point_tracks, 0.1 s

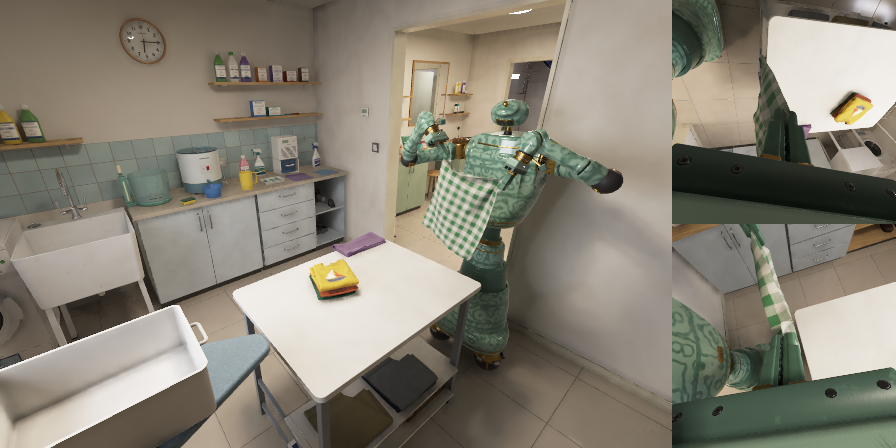R 519 -321 1455, 40 89 -22, -82 24 -52, 2. L 701 -155 1297, -35 83 44, -81 -3 -59, 2. Base. Camera 1637, -2 -92 -40
0: (433.1, 133.9, 1.482)
1: (446.5, 154.6, 1.461)
2: (443.6, 155.2, 1.450)
10: (519.6, 160.1, 1.244)
11: (500.7, 185.9, 1.290)
12: (503.2, 186.5, 1.303)
base: (0.000, 0.000, 0.000)

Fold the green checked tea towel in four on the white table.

0: (433.4, 137.2, 1.494)
1: (446.2, 157.9, 1.471)
2: (443.4, 158.5, 1.461)
10: (520.5, 154.9, 1.246)
11: (503.5, 181.7, 1.278)
12: (505.8, 182.6, 1.293)
